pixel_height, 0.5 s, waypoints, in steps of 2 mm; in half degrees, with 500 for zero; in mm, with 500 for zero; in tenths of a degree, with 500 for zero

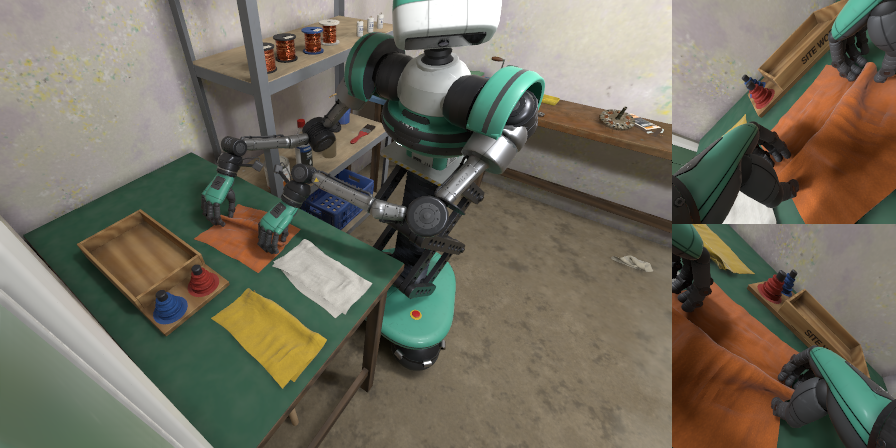R -348 693 774, -2 100 -3, -49 -4 -87, 25, tips 15 28 124, 21 69 125, 4 69 125, -13 68 122, -27 70 109. L -182 692 668, -3 100 -3, 75 4 66, 32, tips 14 -20 124, 21 -66 125, 4 -69 125, -13 -66 122, -28 -69 109. Base. Camera 1488, -1 68 73, 100 1 0

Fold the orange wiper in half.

R226218395501499500477t501518495i500491498m500494499r500496500l500496500 L274243396499500500481t502483497i500507499m500504499r500504500l500505500 B500500500
